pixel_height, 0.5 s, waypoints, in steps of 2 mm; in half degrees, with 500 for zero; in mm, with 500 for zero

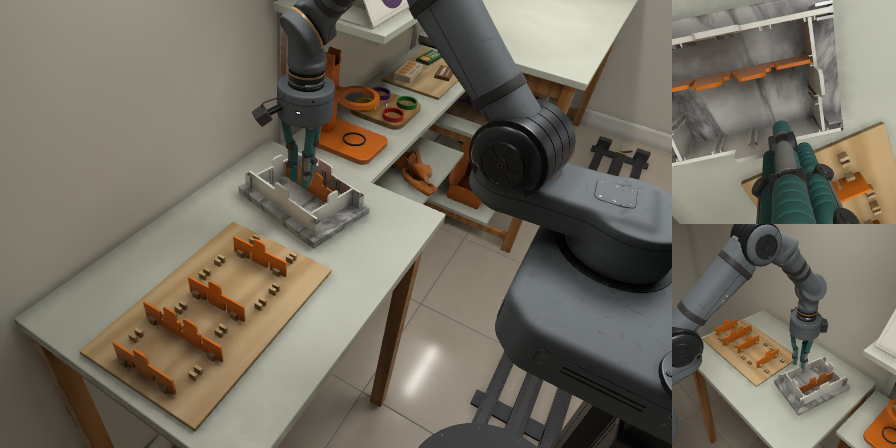R -24 618 836, 0 100 0, 98 0 -22, 20. Camera 1535, 4 66 75, 100 -7 0

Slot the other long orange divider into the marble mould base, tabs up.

R249232458500486499509
